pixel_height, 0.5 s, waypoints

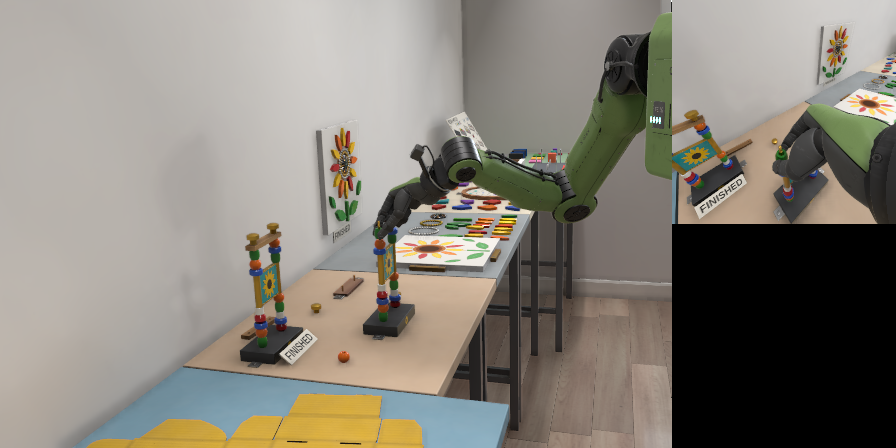R 69 340 1394, -60 79 -16, -26 1 97, 6, tips 16 31 124, 16 61 126, 7 45 63, -11 43 56. Base. Camera 554, -1 22 97, 100 6 0

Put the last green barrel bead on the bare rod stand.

R369218244509490492507t500494500i499506500m500500501r500500500 B500500500
